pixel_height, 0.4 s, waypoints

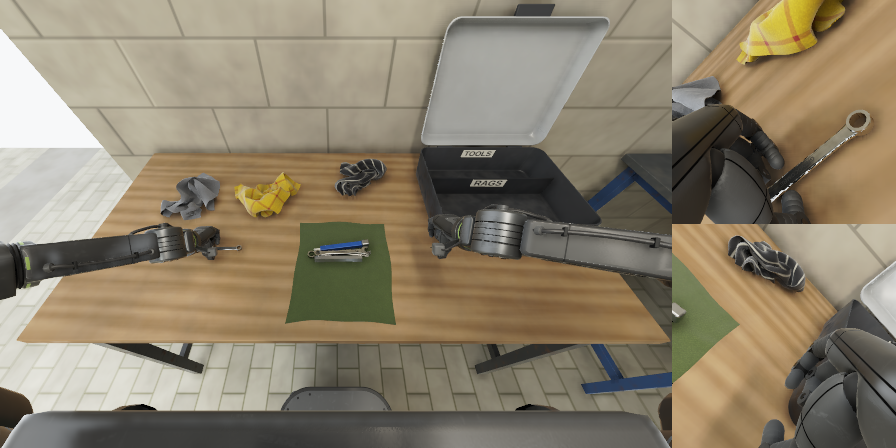R 229 485 318, 0 100 1, -8 -1 100, 18, tips 14 18 90, 14 60 91, 5 37 62, -9 33 56, -18 32 50. L -347 611 383, 0 100 1, 3 1 -100, 12, tips 14 -22 90, 14 -56 91, 6 -37 62, -8 -34 55, -18 -33 50. Base. Head 0 52. Camera 608, 0 79 61, 100 0 0

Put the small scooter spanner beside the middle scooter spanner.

R433243123500500500501t500500500i500499500m500500500r500501499l500500499 L216249000500500500493t500495500i500505501m500500500r500500500l500500500 B500500500
